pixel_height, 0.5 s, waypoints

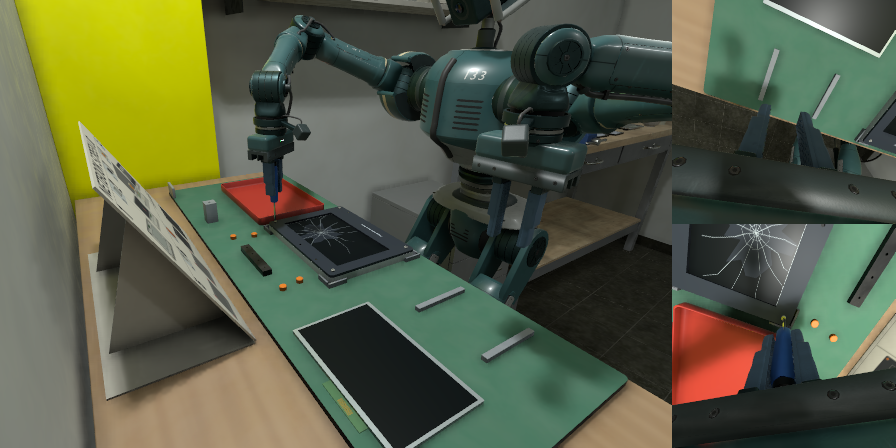R -131 279 803, 0 100 0, -39 0 -92, 17. L 230 212 454, 0 100 0, -65 0 76, 30. Base. Camera 392, 1 41 91, 100 -2 0

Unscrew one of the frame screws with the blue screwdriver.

R273190105500413500483 L509230181 B500500500
